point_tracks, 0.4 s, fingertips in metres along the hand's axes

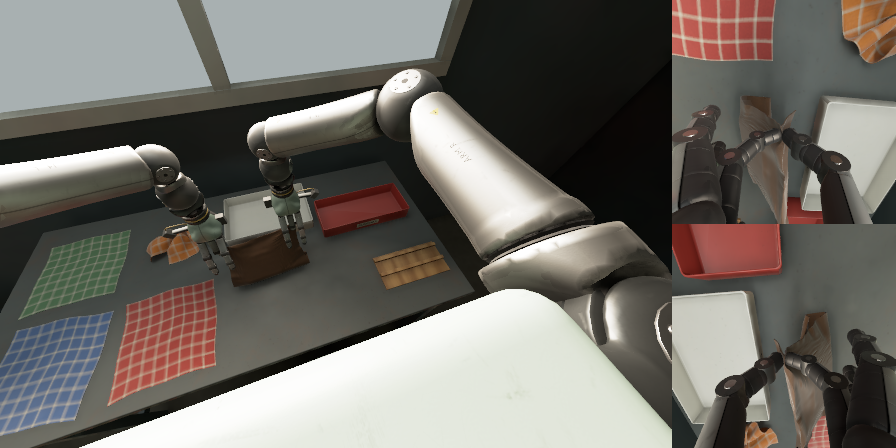R -144 -4 726, 0 58 81, 30 77 -55, 0, tips 0 -8 145, 23 78 145, 0 8 145, -23 78 145. L -344 66 680, 0 58 81, -31 -77 55, 0, tips 0 7 145, 23 -78 145, 0 -10 145, -23 -77 145. Base. Head -18 54. Camera 1545, 0 -59 -81
0: (283.9, 196.5, 0.628)
1: (290.0, 219.3, 0.732)
2: (291.2, 224.0, 0.720)
3 thumb: (0.000, -0.008, 0.145)
4 index: (0.023, 0.078, 0.145)
5 middle: (0.000, 0.008, 0.145)
6 ring: (-0.023, 0.078, 0.145)
10: (202.2, 221.5, 0.582)
11: (221.4, 242.0, 0.685)
12: (221.6, 247.4, 0.674)
13 thumb: (0.000, 0.007, 0.145)
14 index: (0.023, -0.078, 0.145)
15 middle: (0.000, -0.010, 0.145)
16 ring: (-0.023, -0.077, 0.145)
base: (0.000, 0.000, 0.000)
head: (-0.315, 0.941)

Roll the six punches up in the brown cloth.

0: (283.9, 197.1, 0.653)
1: (289.8, 219.0, 0.756)
2: (291.0, 223.6, 0.745)
3 thumb: (0.000, 0.016, 0.129)
5 middle: (0.000, -0.028, 0.122)
10: (205.6, 221.3, 0.605)
11: (223.6, 241.0, 0.708)
12: (223.8, 246.3, 0.697)
13 thumb: (0.000, -0.018, 0.129)
15 middle: (0.000, 0.024, 0.124)
16 ring: (-0.023, -0.077, 0.146)
